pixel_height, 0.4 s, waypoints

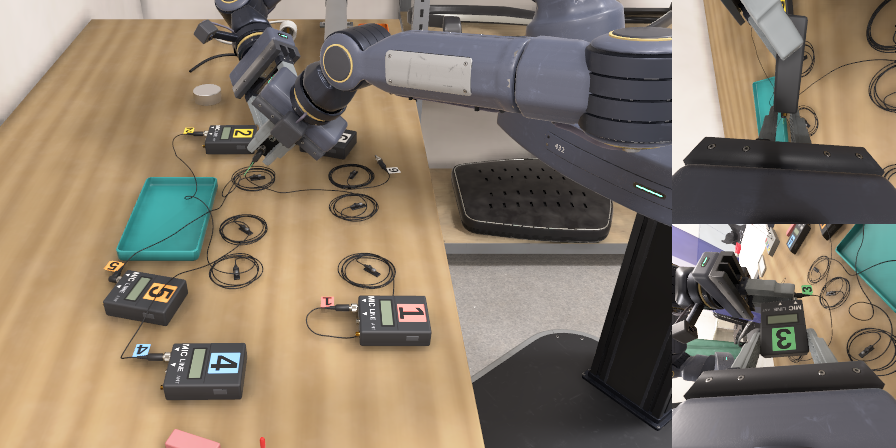R -80 460 917, 32 44 -84, -62 77 16, 64. L -100 472 841, -56 74 37, 74 65 -18, 17. Camera 586, 0 58 81, 100 0 0

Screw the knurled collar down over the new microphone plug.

R280115126500500500490 L262147115499500496500
